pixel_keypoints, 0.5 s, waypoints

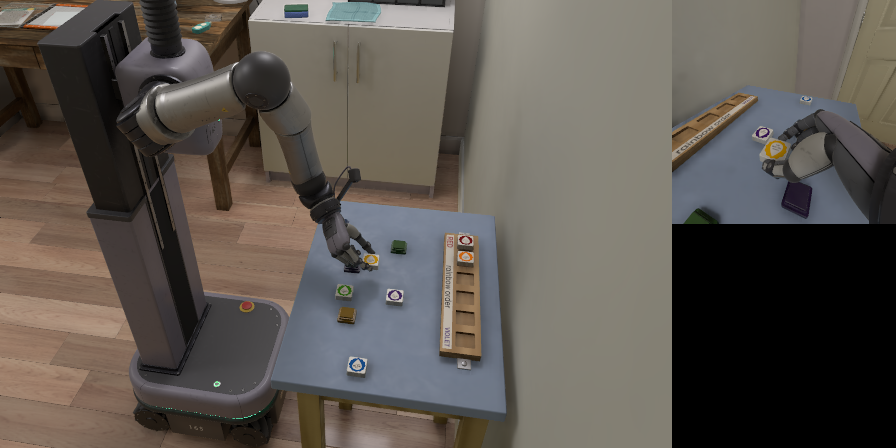R 66 70 1155, 74 59 34, -16 64 -75, 19, tips 13 17 105, 12 60 106, 6 37 59, -8 34 52. Base. Camera 851, -1 -76 -64

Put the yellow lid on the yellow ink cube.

R456558436507602437504621439t500502500i500498500m500500502r500500502
